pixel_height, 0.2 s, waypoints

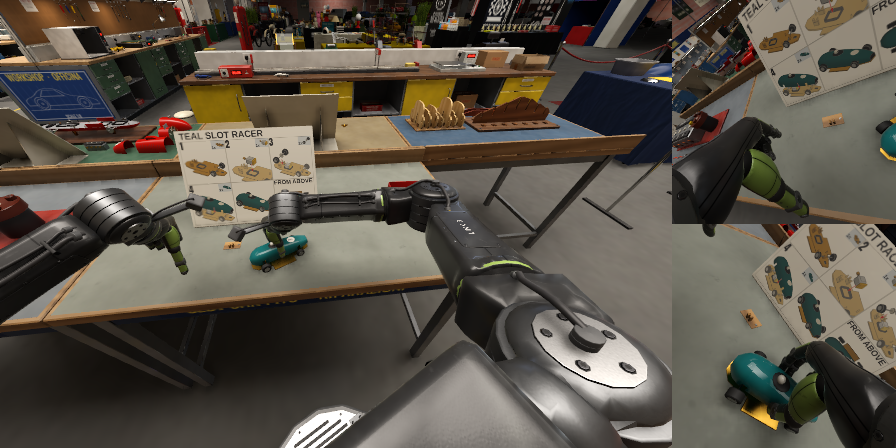R -169 490 426, 1 100 -1, -54 1 84, 45, tips 15 14 124, 23 75 125, 6 74 125, -11 42 56, -22 42 51. L -368 415 341, -1 100 -1, 53 -1 -85, 71, tips 15 13 123, 15 -103 124, 7 -44 74, -10 -40 66, -22 -39 60. Base. Head -30 43. Camera 530, 0 69 73, 100 0 0

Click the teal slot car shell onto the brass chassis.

R276246035500500500485t502533492i500485497m500484494r500500500l501500500 L180251115500500500501t500500500i500498499m500500499r500500500l501500500 B500500500
